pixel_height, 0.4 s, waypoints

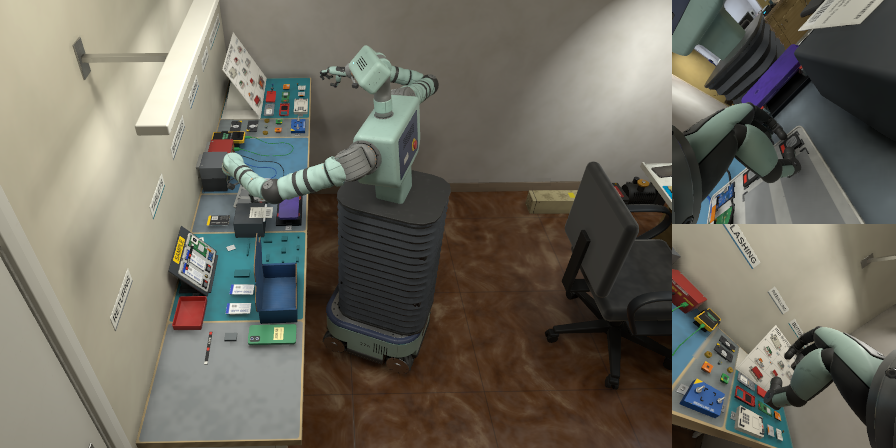R -44 1181 2274, -50 83 26, -82 -55 16, 19, tips 14 17 91, 14 61 92, 6 37 62. L -305 1446 1755, 1 100 -8, -100 1 3, 7, tips 15 -25 90, 15 -52 92, 6 -37 53. Base. Camera 1450, 0 66 75, 100 0 0

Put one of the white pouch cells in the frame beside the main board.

R325082270500500500501t500500500i500500500m500500500 L260202008500500500504t500502500i500496500m500500505 B500500500
